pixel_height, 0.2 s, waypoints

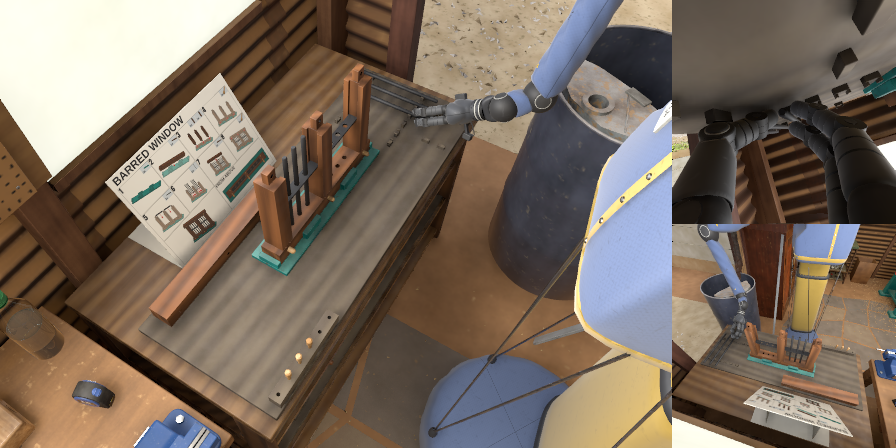R 265 1196 1196, -72 54 44, -67 -37 -64, 14, tips 0 -19 176, 15 18 178, -15 18 178. Base. Camera 1239, 0 83 56, 100 0 0

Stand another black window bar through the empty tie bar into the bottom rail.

R422114043500500500499t500500500i500499500m500498500 B500500500
